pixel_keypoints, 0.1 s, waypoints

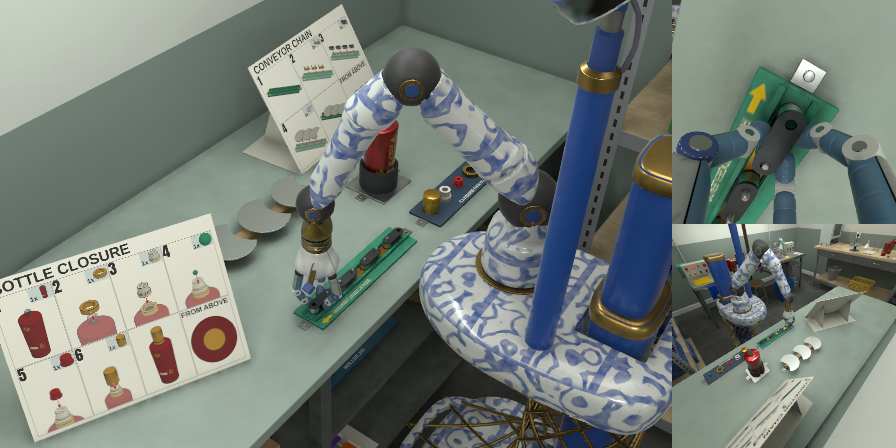R -36 155 1725, 1 77 64, -77 -40 49, 20, tips 0 -20 147, 13 9 145, -15 10 145. Base. Camera 1253, 0 -77 -64

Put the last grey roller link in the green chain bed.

R480545500486614502477605498t500502500i500499500m502498500 B500500500
